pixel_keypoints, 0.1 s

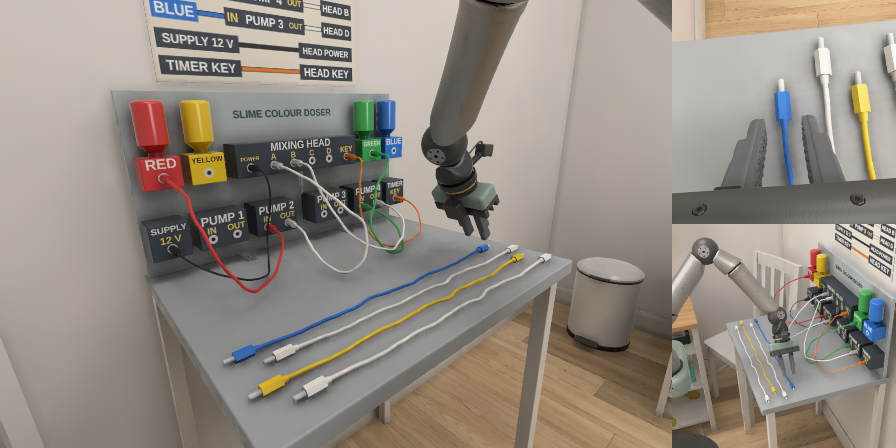R 292 14 736, 47 69 55, 60 20 -77, 26. Camera 287, -4 -96 -28

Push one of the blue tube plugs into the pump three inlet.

R623449506629509506649516506
